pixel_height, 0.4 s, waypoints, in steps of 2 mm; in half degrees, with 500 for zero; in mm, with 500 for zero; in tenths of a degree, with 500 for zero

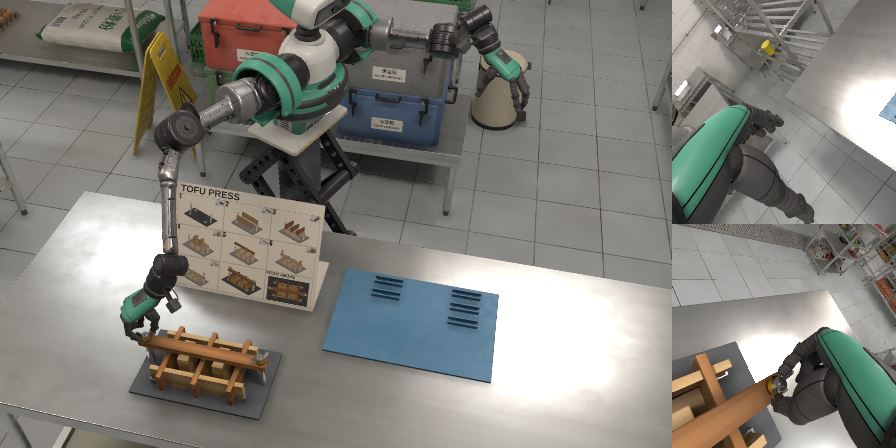R -464 1409 1081, 3 100 1, -93 3 -36, 11, tips 11 28 124, 16 66 126, 7 44 71, -10 41 61, -21 40 56. L 435 1055 1582, 0 100 0, -82 0 57, 96, tips 15 12 123, 21 -106 124, 4 -106 125, -13 -107 122, -28 -104 102. Base. Camera 2330, 0 69 72, 100 -1 0

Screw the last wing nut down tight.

R141323480500490500511t506491501i498507499m500500503r500499503l501499503 L498099637 B500500500
